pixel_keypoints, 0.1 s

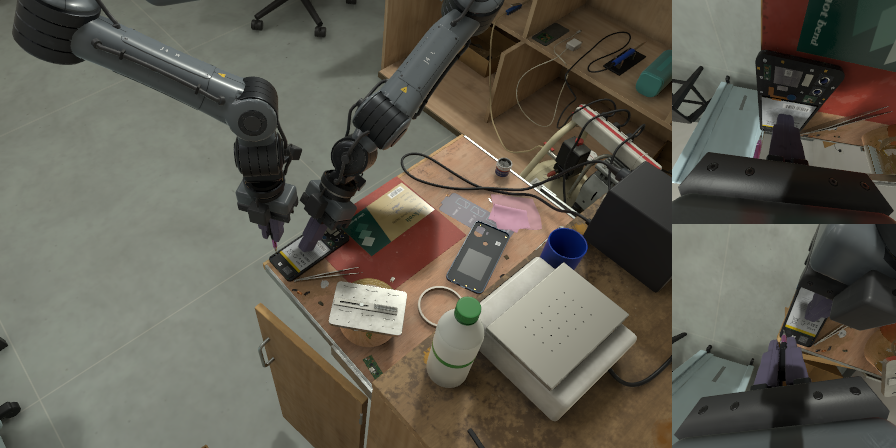R -117 13 1067, 1 60 80, 95 25 -20, 11. L -55 39 1121, -42 79 45, 65 61 -46, 0. Camera 1696, -1 -60 -80

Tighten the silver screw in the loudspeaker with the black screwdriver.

R428448503431508501441511503 L497455501474534501468525501
